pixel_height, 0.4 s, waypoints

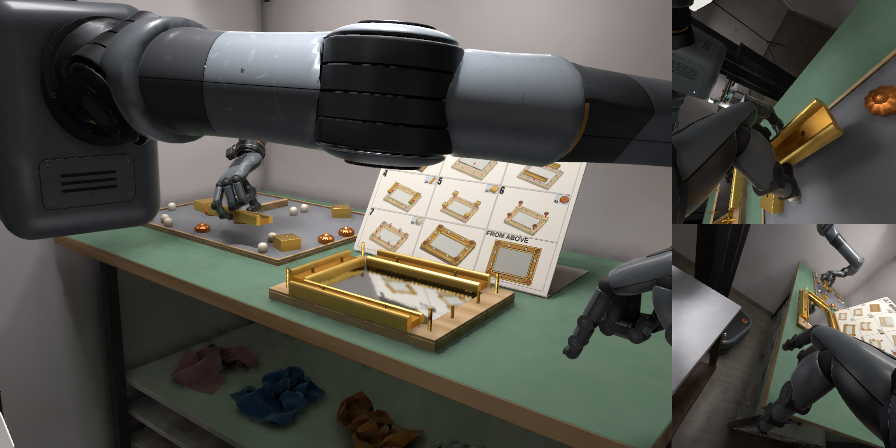R 293 289 591, -2 100 0, -62 -1 78, 71, tips 17 -13 122, 29 105 124, 6 43 75, -13 40 67. L -196 332 1353, 25 94 -22, 52 6 85, 23, tips 16 -19 108, 26 -73 109, 6 -44 70, -13 -40 62. Base. Camera 393, 0 25 97, 100 -1 0

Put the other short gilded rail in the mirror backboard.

R632363104500500500499t500500500i500500500m500500500r500500500 L266209091500474499485t502488497i499511496m500500496r500500496
